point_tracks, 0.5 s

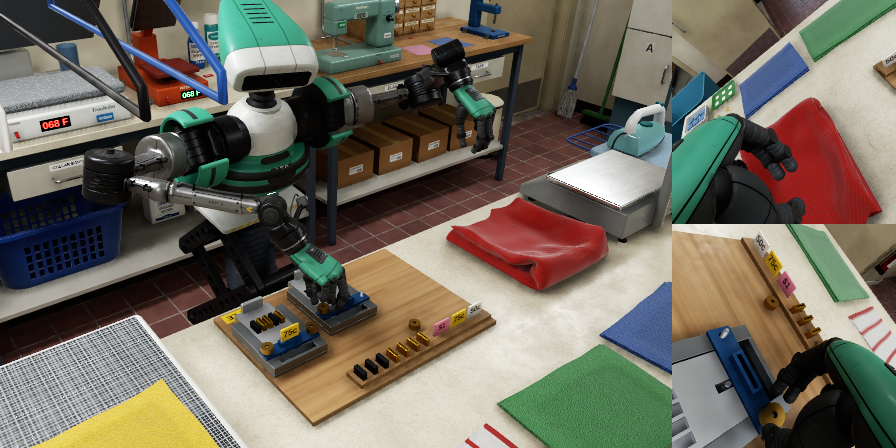R -23 157 1337, -3 87 50, 94 20 -29, 27, tips 15 26 125, 23 67 125, 7 68 125, -10 40 66, -21 39 60. L 322 -190 1576, -1 87 49, -67 -37 64, 24, tips 15 -28 124, 24 -66 125, 7 -66 125, -10 -40 66, -22 -39 60. Base. Camera 870, 2 -87 -49
0: (324.9, 250.5, 1.278)
1: (313.2, 297.7, 1.344)
2: (334.5, 303.0, 1.331)
3: (0.015, 0.026, 0.125)
4: (0.023, 0.067, 0.125)
5: (0.007, 0.068, 0.125)
6: (-0.010, 0.040, 0.066)
7: (-0.021, 0.039, 0.060)
10: (475.0, 95.3, 1.517)
11: (462.1, 141.0, 1.590)
12: (476.7, 146.3, 1.562)
13: (0.015, -0.028, 0.124)
14: (0.024, -0.066, 0.125)
15: (0.007, -0.066, 0.125)
16: (-0.010, -0.040, 0.066)
17: (-0.022, -0.039, 0.060)
base: (0.000, 0.000, 0.000)

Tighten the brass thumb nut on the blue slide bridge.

0: (324.0, 250.0, 1.277)
1: (313.1, 303.5, 1.326)
2: (332.2, 296.1, 1.349)
4: (0.023, 0.067, 0.126)
5: (0.006, 0.067, 0.125)
10: (475.2, 95.3, 1.517)
11: (462.2, 141.1, 1.590)
12: (476.8, 146.3, 1.562)
13: (0.015, -0.027, 0.124)
14: (0.024, -0.067, 0.125)
17: (-0.021, -0.039, 0.060)
